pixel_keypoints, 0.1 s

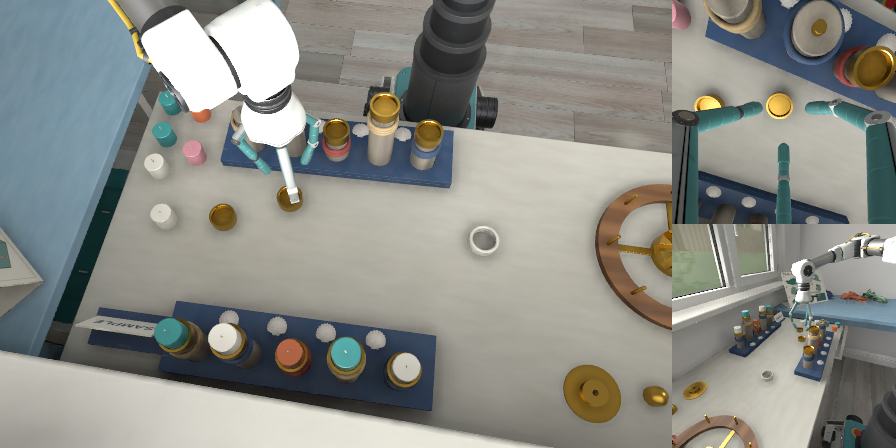R -78 -81 777, 3 38 93, 97 23 -12, 59, tips 0 -36 200, 31 18 199, -32 18 199. Base. Camera 779, -3 -38 -92

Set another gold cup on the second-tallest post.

R441391563429435556473458551t500500500i500500500m500500500 B500500500
